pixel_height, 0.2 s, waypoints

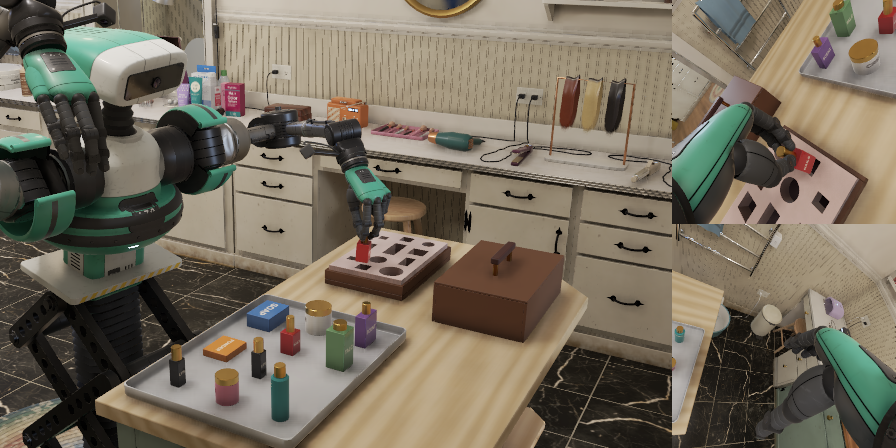R -332 261 1034, 0 100 0, 63 0 -78, 96, tips 15 -12 123, 21 106 124, 4 106 125, -13 107 122, -28 104 102. L 65 567 1600, 1 100 -1, -54 1 84, 4, tips 16 -39 123, 23 -57 125, 4 -59 125, -10 -43 56, -22 -42 51. Base. Camera 691, 0 32 95, 100 -1 0

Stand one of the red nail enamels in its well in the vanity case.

R080153429500500500500 L362234118500500500496t499481492i498509497m501513493r500500500l501501500 B500500500
